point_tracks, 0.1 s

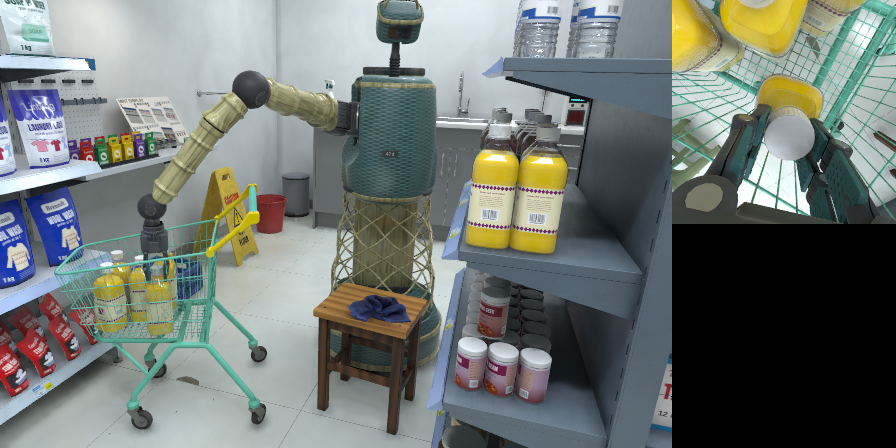R -589 166 1569, -4 96 29, 95 -5 30, 40. Base. Camera 1195, 2 -96 -29
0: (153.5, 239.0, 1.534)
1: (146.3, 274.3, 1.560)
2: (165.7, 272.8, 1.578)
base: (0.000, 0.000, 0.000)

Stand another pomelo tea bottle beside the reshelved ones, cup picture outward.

0: (153.1, 238.4, 1.533)
1: (147.9, 273.7, 1.561)
2: (164.2, 272.2, 1.576)
